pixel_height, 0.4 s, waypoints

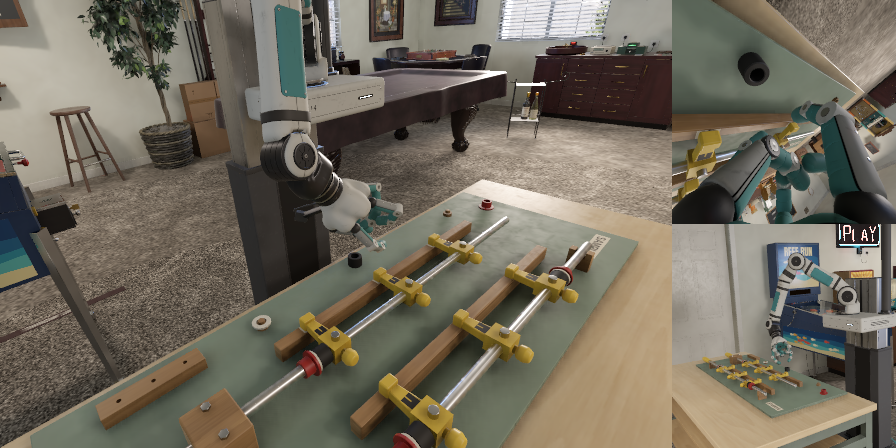R 61 358 631, 57 75 34, 73 -65 20, 39, tips 0 28 100, 27 -9 146, 16 22 109, -16 22 108, -27 -9 147. Base. Camera 452, -3 47 88, 100 6 0

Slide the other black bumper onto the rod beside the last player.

R359239076499473482499t500500500i500500500m500500500r500500500l500500500 B500500500
